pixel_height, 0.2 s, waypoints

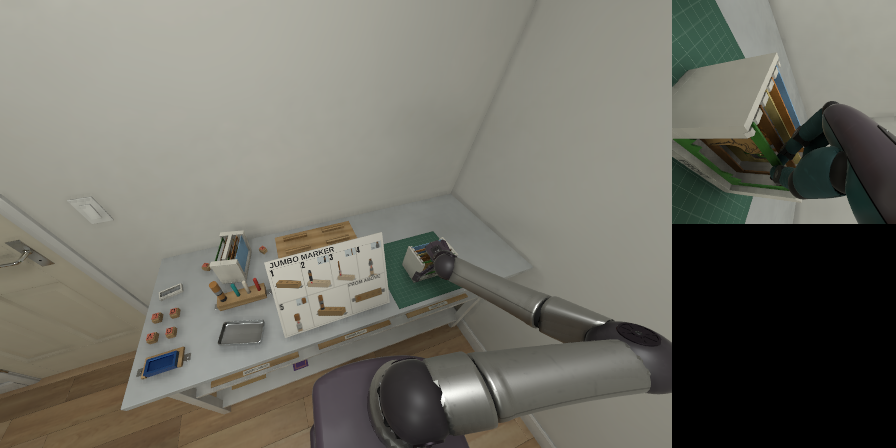R 407 727 536, 56 80 21, -25 -8 96, 0, tips 15 42 125, 16 55 125, 7 44 67, -10 41 60, -21 39 56. Base. Camera 858, 0 70 71, 100 0 0

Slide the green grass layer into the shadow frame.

R438257135t500499500i500499500m500500500r500500500l501500500 B500500500
